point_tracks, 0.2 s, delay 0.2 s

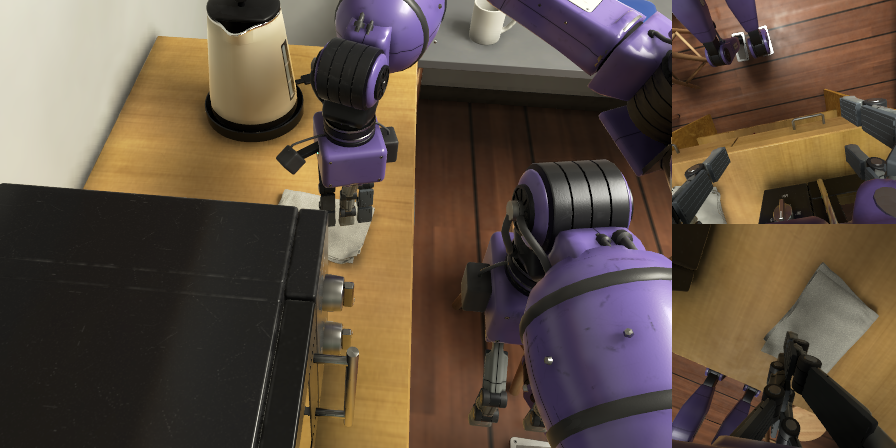R 15 -12 893, -1 64 77, -17 -76 63, 0. L 176 145 663, -1 64 77, -10 76 -64, 128. Camera 756, 1 -64 -77
0: (347.5, 154.5, 0.801)
1: (346.7, 220.1, 0.887)
2: (344.2, 209.6, 0.899)
10: (527.9, 297.7, 0.570)
11: (505.4, 426.7, 0.615)
12: (495.2, 300.7, 0.710)

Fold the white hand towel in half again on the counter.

0: (349.4, 154.9, 0.801)
1: (350.4, 219.9, 0.888)
2: (343.7, 210.5, 0.899)
10: (528.1, 297.6, 0.570)
11: (505.6, 426.7, 0.615)
12: (495.3, 300.7, 0.709)
